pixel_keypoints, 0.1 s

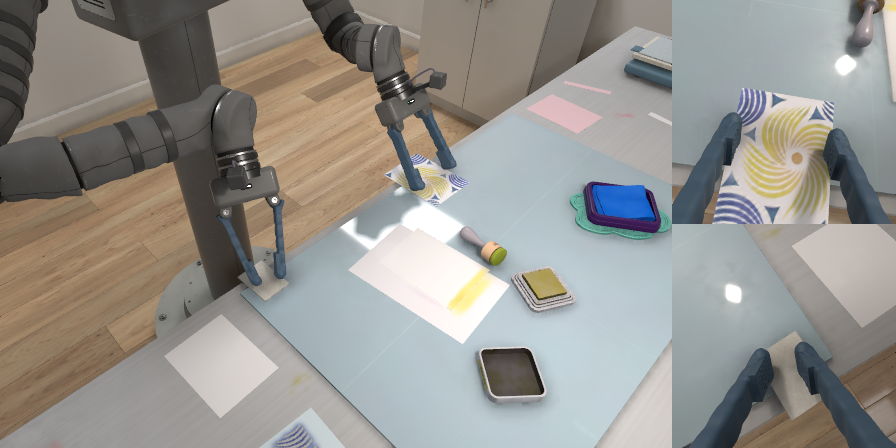R -109 77 816, 23 96 13, -94 26 -24, 22. L 185 -100 992, 43 87 22, -73 48 -49, 79. Camera 1424, -1 -72 -70

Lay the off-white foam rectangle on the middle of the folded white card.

R406458498452554507403579490 L563331507567439499610396514
